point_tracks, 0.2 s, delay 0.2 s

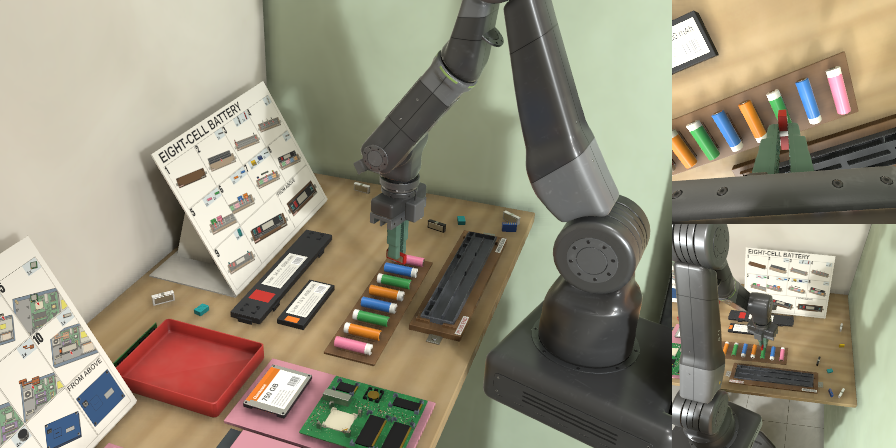R 112 47 1478, 1 87 49, 62 -39 68, 9. Base. Camera 842, -1 -87 -49
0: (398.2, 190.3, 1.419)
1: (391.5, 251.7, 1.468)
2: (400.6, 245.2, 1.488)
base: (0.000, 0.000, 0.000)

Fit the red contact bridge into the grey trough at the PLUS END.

0: (432.4, 219.7, 1.342)
1: (426.5, 282.8, 1.393)
2: (430.6, 277.1, 1.408)
